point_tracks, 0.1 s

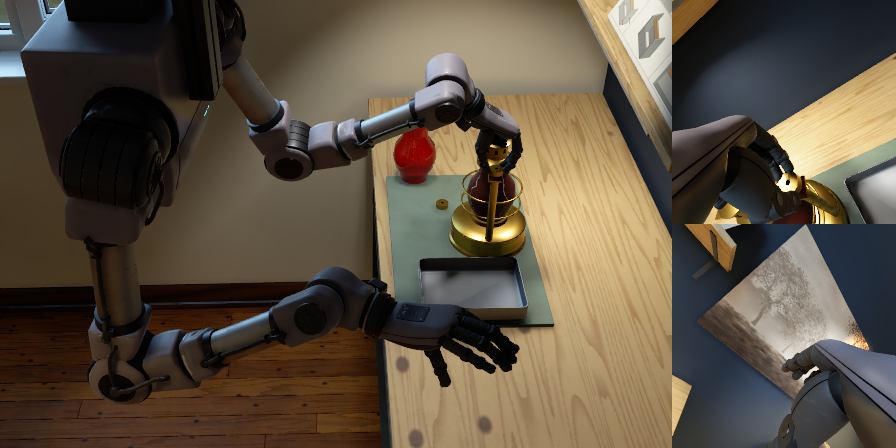R 194 197 1242, 63 75 18, 68 -43 -59, 96, tips 15 -12 123, 26 105 124, 5 106 125, -16 106 122, -40 102 103. L 310 -111 1727, 3 79 61, -99 12 -11, 20, tips 15 -29 124, 22 -65 126, 5 -63 125, -12 -41 57, -27 -39 53. Base. Camera 1230, -2 -78 -62
0: (421.8, 300.9, 1.220)
1: (443.4, 378.2, 1.276)
2: (508.1, 350.4, 1.207)
3: (0.015, -0.012, 0.123)
4: (0.026, 0.105, 0.124)
5: (0.005, 0.106, 0.125)
6: (-0.016, 0.106, 0.122)
7: (-0.040, 0.102, 0.103)
10: (500.7, 111.7, 1.653)
11: (485.5, 166.6, 1.724)
12: (505.3, 164.2, 1.729)
13: (0.015, -0.029, 0.124)
14: (0.022, -0.065, 0.126)
15: (0.005, -0.063, 0.125)
16: (-0.012, -0.041, 0.057)
17: (-0.027, -0.039, 0.053)
base: (0.000, 0.000, 0.000)

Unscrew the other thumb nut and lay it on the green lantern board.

0: (422.1, 300.9, 1.219)
1: (443.6, 378.2, 1.276)
2: (508.4, 350.4, 1.207)
10: (500.9, 111.7, 1.652)
11: (489.2, 166.1, 1.725)
12: (501.7, 164.6, 1.727)
13: (0.017, -0.044, 0.121)
14: (0.021, -0.057, 0.124)
15: (0.005, -0.058, 0.123)
16: (-0.012, -0.043, 0.056)
17: (-0.027, -0.039, 0.052)
